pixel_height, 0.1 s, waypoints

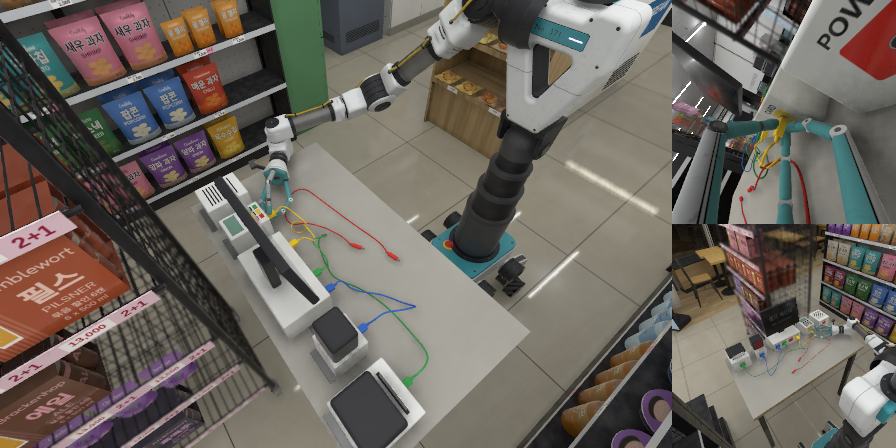R -243 761 613, -2 7 -100, 3 100 7, 4, tips 0 -14 196, 3 4 195, -3 5 195. Base. Camera 801, -5 80 60, 100 6 0

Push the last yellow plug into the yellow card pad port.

R266216036500502500559t500541480i458473469m540474470 B500500500
